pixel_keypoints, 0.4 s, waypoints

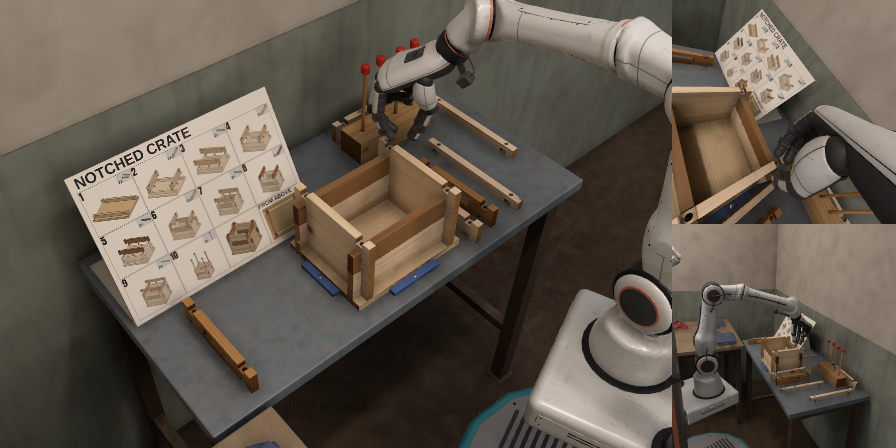R 129 -182 1453, 3 69 73, -96 -17 20, 20, tips 21 46 176, 34 87 178, 9 87 178, -14 57 94, -30 56 84. Base. Camera 1925, 0 -69 -72

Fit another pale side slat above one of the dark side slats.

R557268510567350505548337514t500500500i499500500m500499500r500500500l500500500 B500500500
